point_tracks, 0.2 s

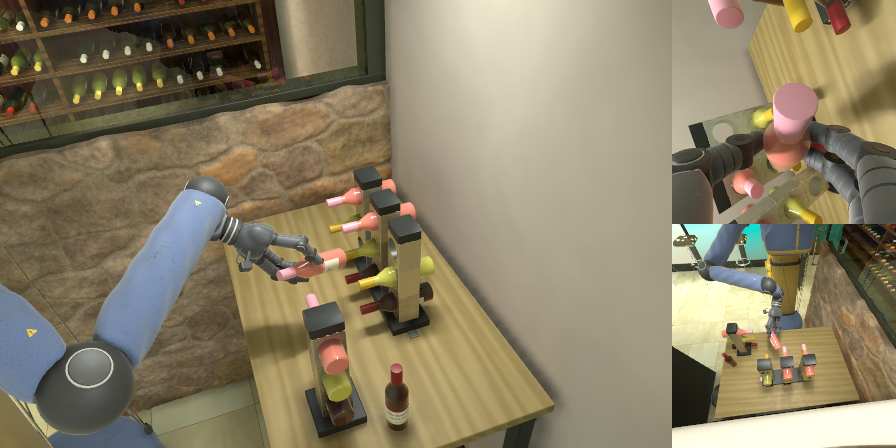R -64 94 1175, 85 41 33, -51 50 70, 40, tips 0 -31 176, 15 31 178, -15 32 178. Base. Camera 1010, -8 -79 -61
0: (259.9, 243.3, 1.136)
1: (313.2, 258.2, 1.154)
2: (300.9, 269.9, 1.196)
3: (0.000, -0.031, 0.176)
4: (0.015, 0.031, 0.178)
5: (-0.015, 0.032, 0.178)
base: (0.000, 0.000, 0.000)

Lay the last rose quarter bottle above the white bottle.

0: (265.1, 241.7, 1.128)
1: (317.2, 259.2, 1.146)
2: (308.8, 265.7, 1.182)
3: (0.000, -0.012, 0.169)
4: (0.015, 0.016, 0.174)
5: (-0.015, 0.016, 0.174)
